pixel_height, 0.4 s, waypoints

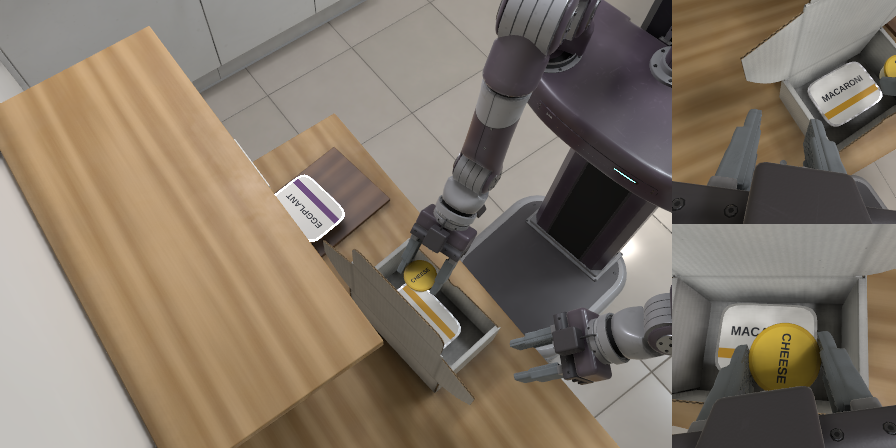R 96 1064 413, -38 77 -51, -80 0 61, 58. L 236 977 238, -70 71 -3, 0 4 100, 40. Base. Camera 1194, -5 90 44, 100 5 0

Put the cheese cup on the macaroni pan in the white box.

R421307076500499500498 L499375248490547497484 B500500500
